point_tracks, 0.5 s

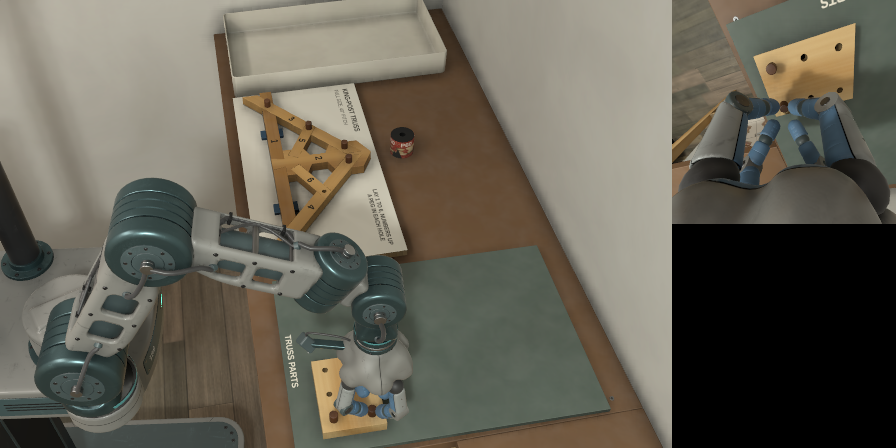R 56 263 1178, 1 68 73, 78 -46 42, 24, tips 0 -21 157, 21 0 157, 0 22 157, -21 0 157. Base. Camera 1115, -2 -68 -73
0: (373.7, 353.2, 1.091)
1: (360.6, 405.9, 1.169)
2: (383.0, 389.7, 1.188)
3: (0.000, -0.021, 0.157)
4: (0.021, 0.000, 0.157)
5: (0.000, 0.022, 0.157)
6: (-0.021, 0.000, 0.157)
base: (0.000, 0.000, 0.000)

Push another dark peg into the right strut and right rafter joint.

0: (373.6, 362.2, 1.107)
1: (360.9, 413.4, 1.186)
2: (382.4, 397.6, 1.204)
3: (0.000, -0.020, 0.157)
4: (0.019, 0.000, 0.156)
5: (0.000, 0.020, 0.156)
6: (-0.019, 0.000, 0.156)
